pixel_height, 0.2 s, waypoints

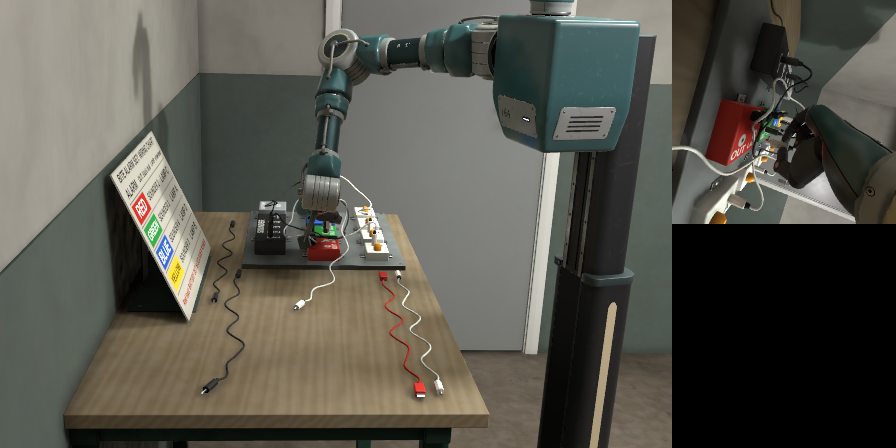R 3 513 1736, 55 49 68, -78 0 63, 1, tips 18 34 106, 19 56 108, 6 44 66, -10 42 59, -21 41 53. Base. Camera 591, 1 29 96, 100 -3 0

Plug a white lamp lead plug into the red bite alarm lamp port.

R329221072501500504499t501503499i501496498m500500500r500500499l500500500 B500500500
